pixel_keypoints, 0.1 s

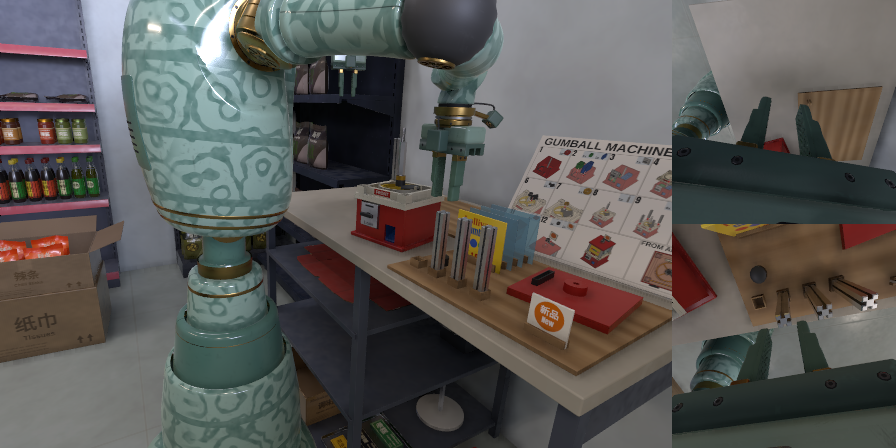R 202 -59 718, -3 96 29, 51 27 -82, 30. L 38 -447 1321, -3 96 29, 98 -2 18, 30. Base. Camera 1143, 3 -96 -29

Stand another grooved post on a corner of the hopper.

R615355502597450505619459498 L511247500517304500503303500 B500500500
